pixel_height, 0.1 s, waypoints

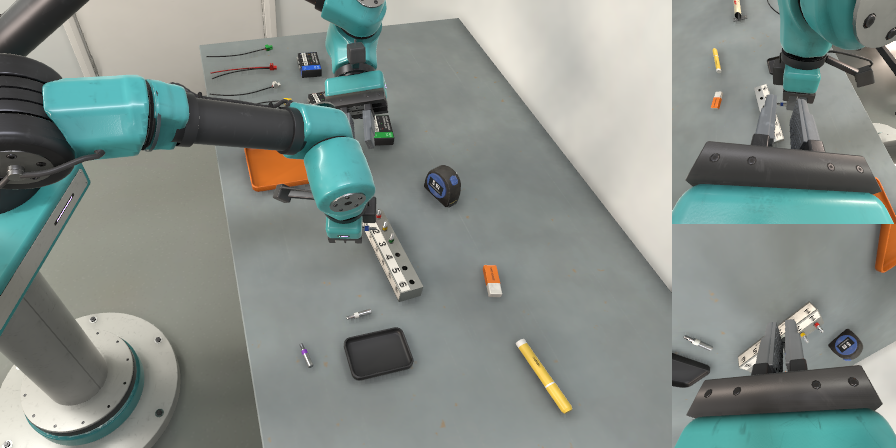R 45 672 545, 12 94 32, 4 -32 95, 8. L 57 545 623, 7 43 -90, -97 25 5, 20. Camera 759, 3 77 63, 100 -4 0

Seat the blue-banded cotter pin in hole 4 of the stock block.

R349226102511451473492 L351157209500499500500
